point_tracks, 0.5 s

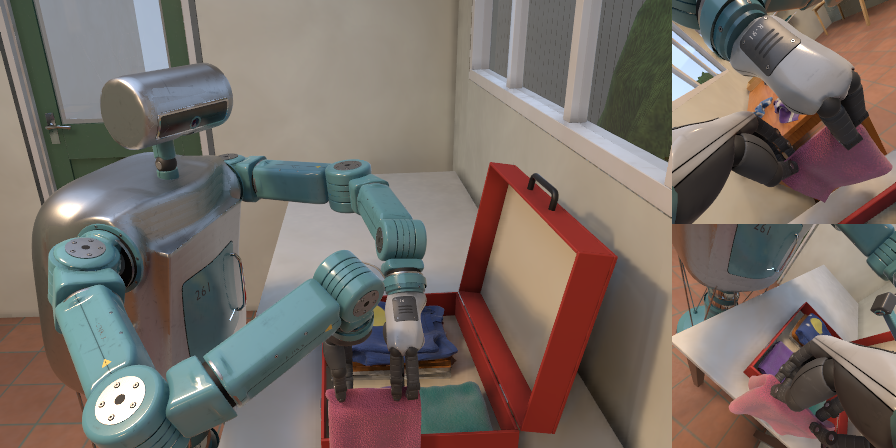R 8 247 820, 5 98 20, -1 -19 98, 2, tips 16 40 123, 20 58 125, 4 56 125. L 97 242 821, 5 96 28, -2 -28 96, 4, tips 17 -39 123, 23 -58 126, 4 -57 125. Base. Camera 749, -5 -92 -38
0: (336.5, 312.9, 0.797)
1: (340.7, 393.4, 0.809)
2: (340.4, 386.0, 0.831)
3: (0.016, 0.040, 0.123)
4: (0.020, 0.058, 0.125)
5: (0.004, 0.056, 0.125)
10: (399.3, 312.3, 0.787)
11: (399.6, 381.9, 0.832)
12: (401.7, 390.8, 0.810)
13: (0.017, -0.039, 0.123)
14: (0.023, -0.058, 0.126)
15: (0.004, -0.057, 0.125)
base: (0.000, 0.000, 0.000)

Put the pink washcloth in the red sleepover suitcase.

0: (337.9, 340.0, 0.820)
1: (341.9, 420.1, 0.824)
2: (341.6, 413.8, 0.844)
3: (0.018, 0.060, 0.114)
4: (0.020, 0.041, 0.118)
5: (0.004, 0.050, 0.122)
10: (399.9, 340.6, 0.806)
11: (400.7, 409.9, 0.845)
12: (402.5, 417.6, 0.825)
13: (0.018, -0.062, 0.113)
14: (0.020, -0.040, 0.119)
15: (0.004, -0.048, 0.121)
